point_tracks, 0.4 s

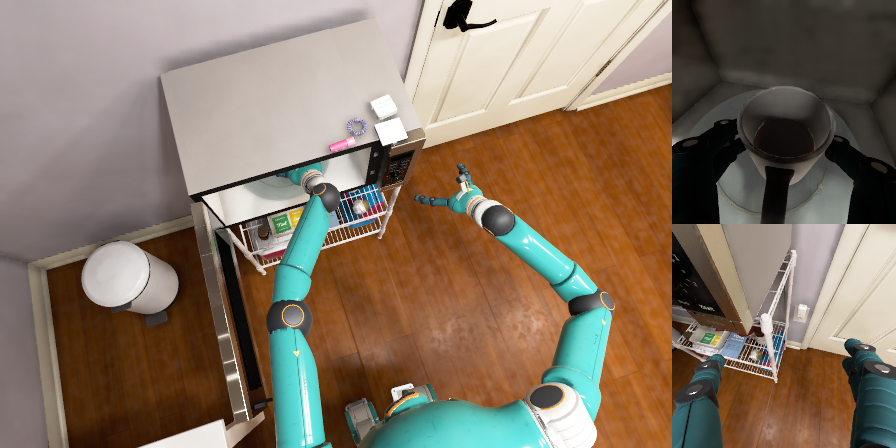R 293 -111 1212, -37 -44 82, 83 -55 9, 126, tips 0 -75 146, 12 74 147, -12 74 147. L -126 -197 1180, -43 -58 69, 87 -47 15, 71, tips 0 45 146, 12 -42 147, -12 -43 147. Camera 1198, 0 -29 -96
0: (466.6, 200.2, 1.114)
1: (418.6, 197.5, 1.206)
2: (461.0, 169.4, 1.219)
3: (0.000, -0.075, 0.146)
4: (0.012, 0.074, 0.147)
5: (-0.012, 0.074, 0.147)
10: (305.6, 172.6, 1.097)
11: (303.4, 143.2, 1.187)
12: (273.8, 157.9, 1.173)
13: (0.000, 0.045, 0.146)
14: (0.012, -0.042, 0.147)
15: (-0.012, -0.043, 0.147)

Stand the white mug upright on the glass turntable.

0: (466.8, 200.3, 1.114)
1: (418.8, 197.5, 1.205)
2: (461.1, 169.5, 1.218)
10: (305.0, 174.2, 1.105)
11: (300.8, 146.0, 1.193)
12: (276.1, 158.1, 1.182)
13: (0.000, 0.019, 0.141)
14: (0.012, -0.021, 0.144)
15: (-0.012, -0.021, 0.144)
